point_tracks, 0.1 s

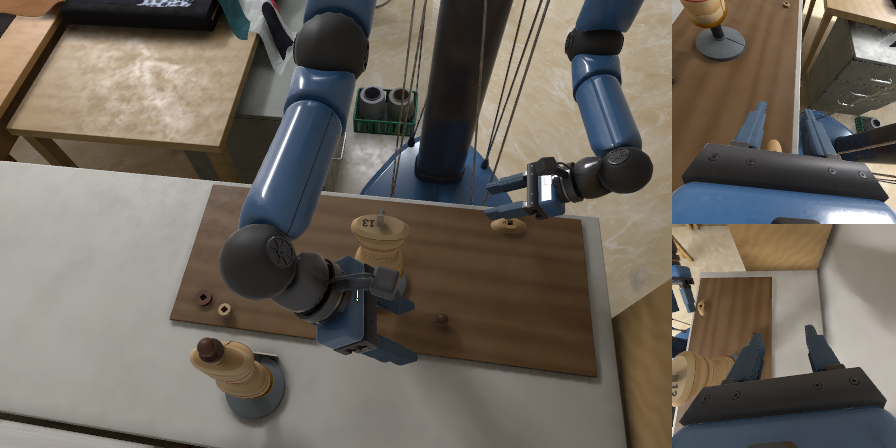R 82 134 591, 71 43 55, -4 81 -58, 56. L 304 -44 908, -73 19 66, 19 -87 45, 48. Base. Camera 891, -6 -48 -88
0: (331.9, 296.7, 0.524)
1: (399.4, 301.9, 0.613)
2: (401.9, 359.7, 0.568)
10: (557.8, 184.9, 0.829)
11: (493.7, 185.3, 0.924)
12: (492.5, 215.1, 0.893)
base: (0.000, 0.000, 0.000)

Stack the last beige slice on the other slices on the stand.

0: (331.5, 296.7, 0.524)
1: (399.0, 301.9, 0.613)
2: (401.4, 359.7, 0.568)
10: (573.7, 184.7, 0.839)
11: (509.1, 191.3, 0.935)
12: (511.3, 220.4, 0.901)
